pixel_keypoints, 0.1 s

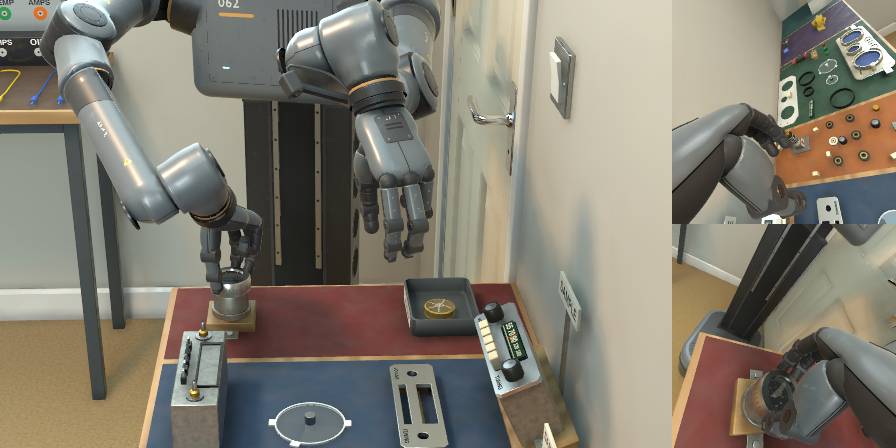R -154 72 1627, 0 91 41, 44 -37 82, 50, tips 17 13 123, 27 80 125, 6 80 124, -14 43 56. L 54 11 1241, 0 91 42, -40 -39 83, 54, tips 16 -12 124, 27 -82 124, 6 -82 124, -13 -40 67. Camera 1631, 0 -91 -42

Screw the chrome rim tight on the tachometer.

R389461501379583507409565493t503537490i499481497m500481495r500500500 L550362500535495499561533502t500500500i500500500r500500499
